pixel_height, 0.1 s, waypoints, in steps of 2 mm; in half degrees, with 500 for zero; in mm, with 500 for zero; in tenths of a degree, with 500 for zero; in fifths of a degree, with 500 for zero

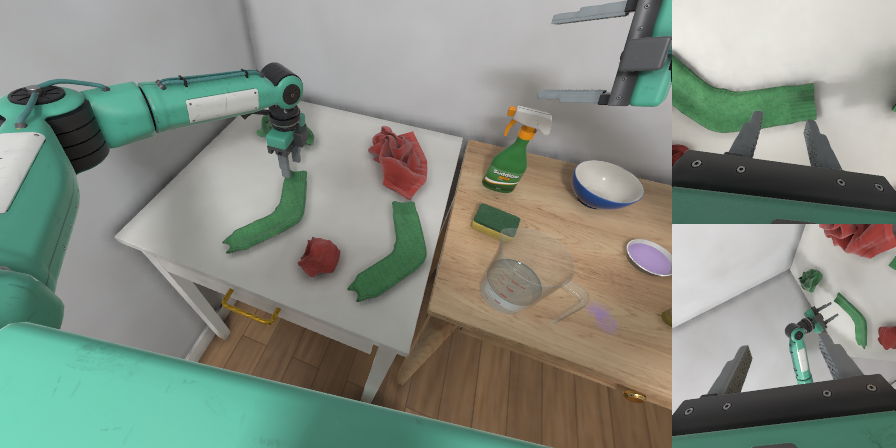R 300 202 441, -66 36 65, 7 90 -42, 80. L -114 541 609, -1 100 0, 35 1 94, 50. Base. Head 12 52. Camera 1374, 0 79 61, 100 0 0

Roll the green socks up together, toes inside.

R560059586533481459500 L291169406500478500500 B500500500 E500497
